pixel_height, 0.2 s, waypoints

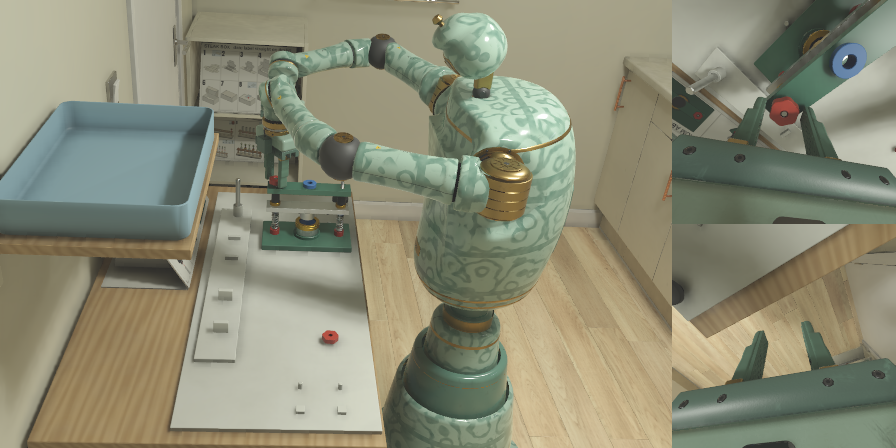R -94 822 1873, 1 100 1, -98 0 21, 42. L -91 787 1576, 0 100 -1, 63 0 -78, 43. Base. Camera 964, 3 50 87, 100 -7 0

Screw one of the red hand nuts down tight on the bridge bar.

R281141141 L275177176500443501500 B500500500
